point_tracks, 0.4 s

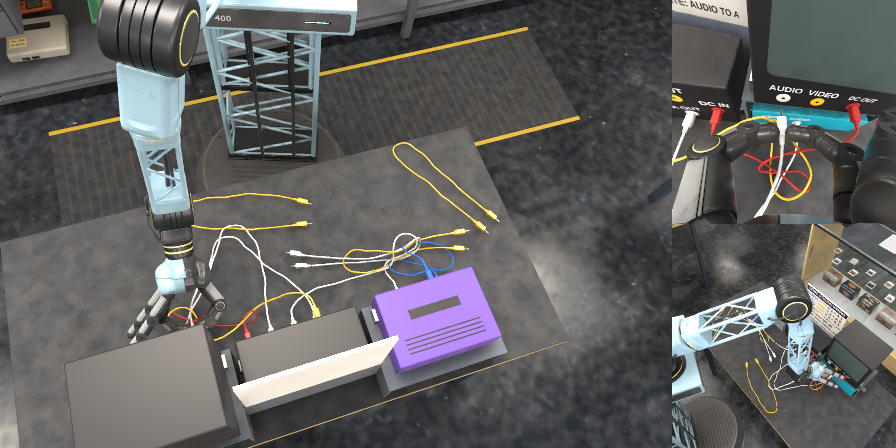R -315 235 1244, 9 96 26, -94 17 -31, 6, tips 0 -18 158, 30 123 158, 0 11 160, -30 126 155. Base. Camera 1374, 6 -41 -91
0: (183.2, 278.7, 1.213)
1: (197.8, 328.5, 1.247)
2: (186.0, 331.2, 1.240)
3: (0.000, -0.018, 0.158)
4: (0.030, 0.123, 0.158)
5: (0.000, 0.011, 0.160)
6: (-0.030, 0.126, 0.155)
base: (0.000, 0.000, 0.000)

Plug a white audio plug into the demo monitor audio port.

0: (181.9, 279.0, 1.208)
1: (195.4, 329.3, 1.242)
2: (186.1, 331.4, 1.236)
3: (0.000, 0.005, 0.143)
4: (0.030, 0.125, 0.156)
5: (0.000, -0.022, 0.134)
6: (-0.030, 0.126, 0.156)
